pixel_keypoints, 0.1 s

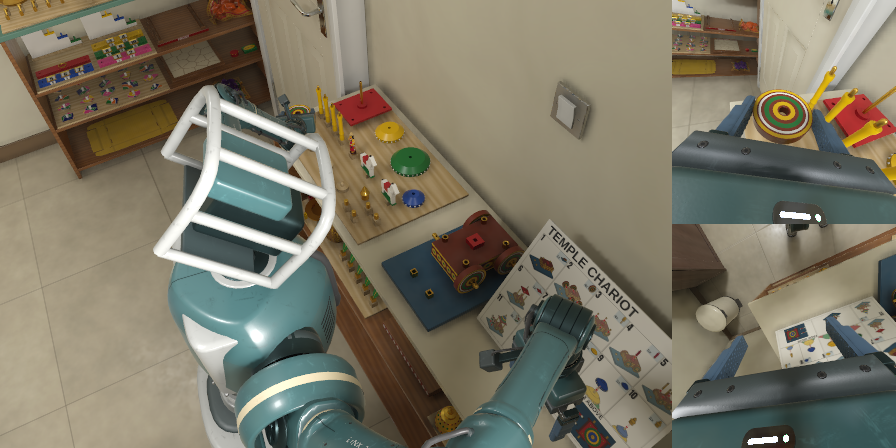R 302 260 921, 9 65 76, -30 -71 64, 110. L -113 -326 1809, 1 -46 89, 100 -8 -5, 78. Base. Camera 1238, -9 -65 -76

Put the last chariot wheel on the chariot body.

R712698500 L460351465478330467448334467 B500500500
